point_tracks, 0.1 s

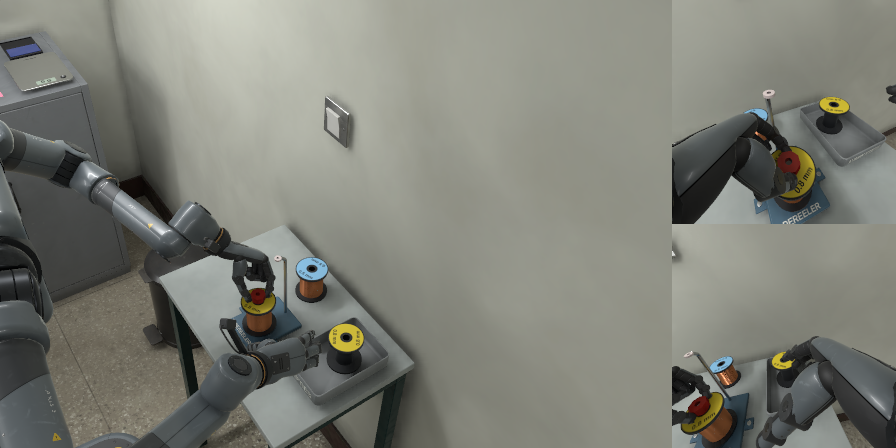R -106 237 1248, -16 3 99, 98 -9 17, 96, tips 16 -12 122, 29 106 123, 6 107 125, -18 107 121. L -178 156 1414, 15 96 24, -85 25 -47, 13, tips 16 -27 123, 25 -67 125, 6 -45 63, -14 -43 56. Camera 1184, 5 -74 -67
0: (287.0, 353.4, 1.129)
1: (252.2, 346.4, 1.238)
2: (310.5, 339.3, 1.257)
3: (0.016, -0.012, 0.122)
4: (0.029, 0.106, 0.123)
5: (0.006, 0.107, 0.125)
6: (-0.018, 0.107, 0.121)
10: (246.1, 241.5, 1.385)
11: (249.1, 294.6, 1.407)
12: (262.5, 290.2, 1.422)
13: (0.016, -0.027, 0.123)
14: (0.025, -0.067, 0.125)
15: (0.006, -0.045, 0.063)
16: (-0.014, -0.043, 0.056)

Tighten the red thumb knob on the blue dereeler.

0: (286.8, 353.1, 1.130)
1: (252.1, 346.2, 1.238)
2: (310.4, 339.0, 1.257)
3: (0.017, -0.012, 0.122)
4: (0.029, 0.106, 0.124)
6: (-0.017, 0.106, 0.121)
10: (245.9, 241.0, 1.386)
11: (251.6, 293.2, 1.410)
12: (259.7, 290.5, 1.419)
13: (0.019, -0.051, 0.115)
14: (0.023, -0.045, 0.117)
15: (0.006, -0.044, 0.064)
16: (-0.013, -0.042, 0.056)
